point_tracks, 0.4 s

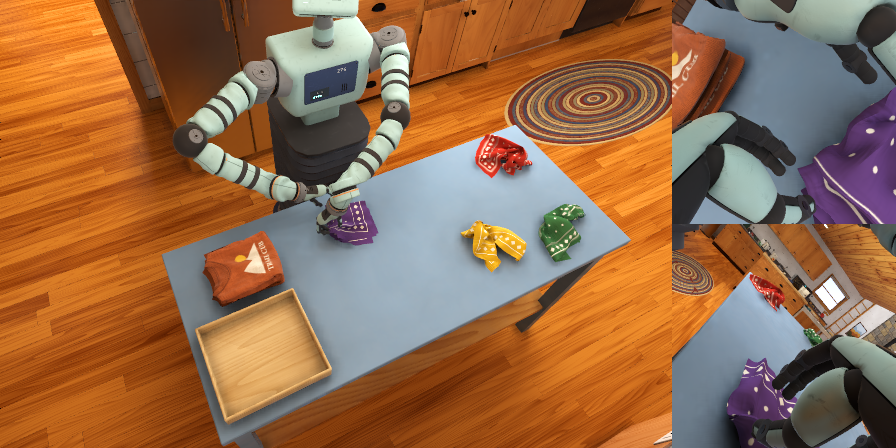R -33 -74 1498, 34 47 82, 91 -36 -17, 30, tips 13 18 104, 18 60 105, 4 61 105. L -9 11 1441, 33 47 82, 92 -36 -16, 30, tips 13 -18 104, 18 -61 105, 3 -61 105. Base. Camera 2098, 3 -57 -82
0: (311.4, 181.6, 1.400)
1: (318.3, 203.8, 1.503)
2: (332.0, 198.2, 1.494)
3: (0.013, 0.018, 0.104)
4: (0.018, 0.060, 0.105)
5: (0.004, 0.061, 0.105)
10: (318.7, 208.0, 1.342)
11: (339.2, 223.5, 1.437)
12: (324.9, 229.1, 1.445)
13: (0.013, -0.018, 0.104)
14: (0.018, -0.061, 0.105)
15: (0.003, -0.061, 0.105)
base: (0.000, 0.000, 0.000)

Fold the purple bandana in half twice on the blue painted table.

0: (315.9, 173.8, 1.374)
1: (318.3, 197.9, 1.476)
2: (332.8, 193.1, 1.472)
4: (0.018, 0.061, 0.105)
5: (0.004, 0.061, 0.106)
10: (323.3, 200.3, 1.317)
11: (340.1, 218.6, 1.415)
12: (324.9, 223.5, 1.419)
14: (0.017, -0.061, 0.105)
